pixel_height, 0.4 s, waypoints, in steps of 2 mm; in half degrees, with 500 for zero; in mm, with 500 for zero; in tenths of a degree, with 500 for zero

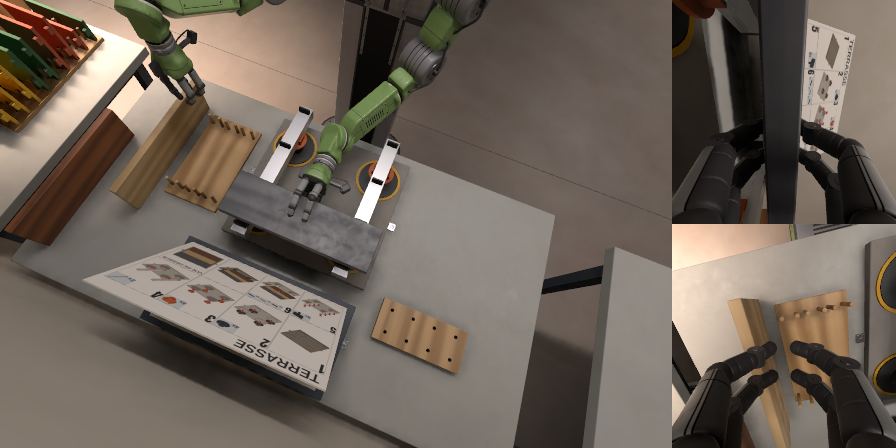R -360 715 619, 0 100 0, 84 0 -54, 14, tips 18 -15 147, 18 15 147, -18 15 146, -18 -15 147. L -51 750 282, -39 0 -92, 0 -100 0, 14, tips 19 14 145, 18 -16 146, -18 -16 146, -18 15 146. Base. Camera 1691, 5 94 33, 100 -6 0

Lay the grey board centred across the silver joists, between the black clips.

R187093488499500499499t500500499i500500500m500499500r500500500 L298217467500500500486t499478489i499537478m499536479r499466480 B500500500
